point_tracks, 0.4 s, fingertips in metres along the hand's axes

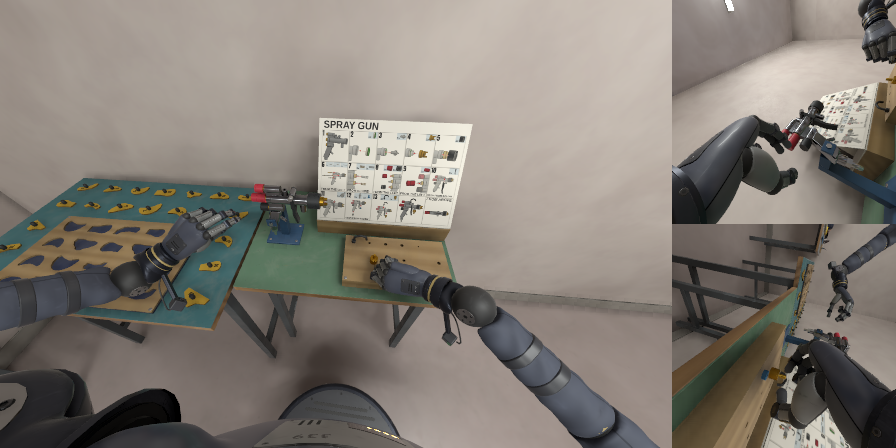R 141 115 605, -7 -30 95, -100 6 -5, 14, tips 17 27 106, 17 67 108, 7 43 74, -10 40 66, -21 39 60. L -261 -6 551, 49 -45 75, -61 44 66, 30, tips 15 -25 125, 24 -70 125, 6 -69 126, -10 -40 66, -21 -40 59. Base. Camera 1393, 0 -67 -74
0: (402.9, 292.1, 0.491)
1: (393.2, 265.2, 0.606)
2: (380.9, 266.0, 0.604)
3 thumb: (0.017, 0.027, 0.106)
4 index: (0.017, 0.067, 0.108)
5 middle: (0.007, 0.043, 0.074)
6 ring: (-0.010, 0.040, 0.066)
7 little: (-0.021, 0.039, 0.060)
10: (179.8, 246.3, 0.461)
11: (226.0, 225.1, 0.568)
12: (232.1, 216.1, 0.535)
13 thumb: (0.015, -0.025, 0.125)
14 index: (0.024, -0.070, 0.125)
15 middle: (0.006, -0.069, 0.126)
16 ring: (-0.010, -0.040, 0.066)
17 little: (-0.021, -0.040, 0.059)
base: (0.000, 0.000, 0.000)

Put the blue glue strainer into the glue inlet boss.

0: (400.2, 297.4, 0.511)
1: (390.3, 270.4, 0.626)
2: (380.4, 271.1, 0.625)
3 thumb: (0.018, 0.031, 0.106)
4 index: (0.018, 0.062, 0.108)
5 middle: (0.007, 0.043, 0.075)
6 ring: (-0.010, 0.040, 0.065)
7 little: (-0.021, 0.039, 0.059)
10: (179.8, 246.3, 0.461)
11: (226.0, 225.1, 0.568)
12: (232.0, 216.1, 0.535)
13 thumb: (0.015, -0.025, 0.124)
16 ring: (-0.010, -0.040, 0.065)
